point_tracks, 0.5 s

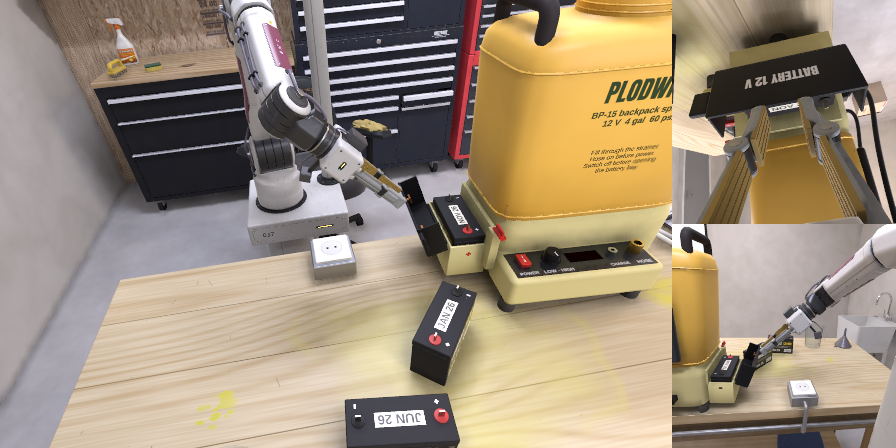R 120 -62 769, 76 47 45, -8 -61 79, 30. Camera 635, -7 -78 -62
0: (350.2, 160.9, 0.715)
1: (395.6, 199.6, 0.750)
2: (390.5, 186.3, 0.789)

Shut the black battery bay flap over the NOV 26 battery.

0: (352.4, 180.1, 0.742)
1: (395.8, 216.8, 0.777)
2: (390.9, 203.1, 0.816)
